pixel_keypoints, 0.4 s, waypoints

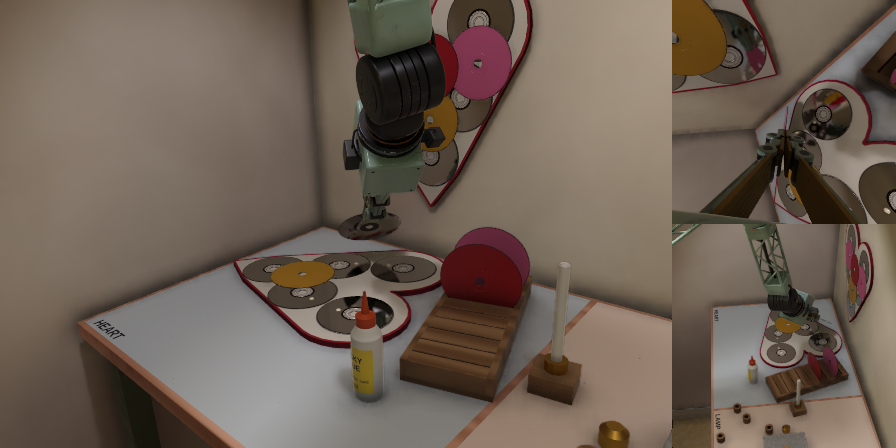R 67 -24 938, -3 44 90, 11 90 -43, 0. Camera 411, -6 -94 -32

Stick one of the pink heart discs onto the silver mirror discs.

R544446508536487507538502507
